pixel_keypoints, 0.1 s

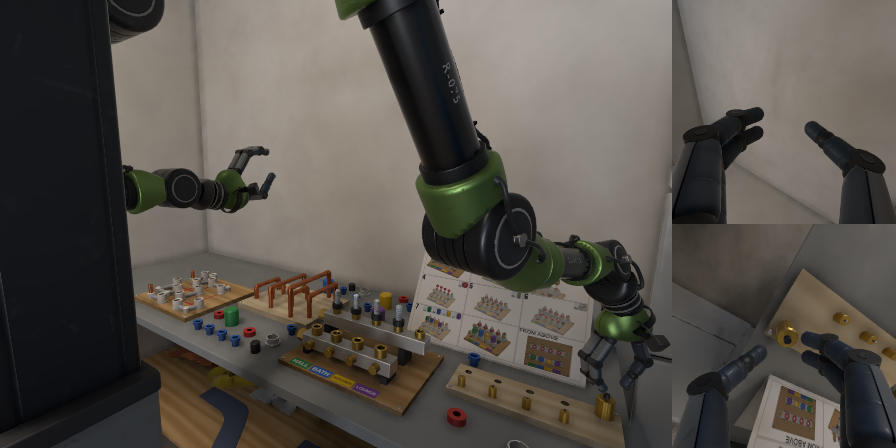R 515 292 653, -5 98 17, -100 -5 -5, 36, tips 0 -27 145, 12 27 146, -12 26 146. L -167 -138 824, 51 -58 64, 26 81 52, 44, tips 0 31 145, 12 -30 147, -12 -30 147. Base. Camera 481, 0 -99 -17

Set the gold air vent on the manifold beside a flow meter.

R782654502786744502754743502t500500500i500500500m500500500 L393451499434431502423391497t500500500i500500500m500500500 B500500500
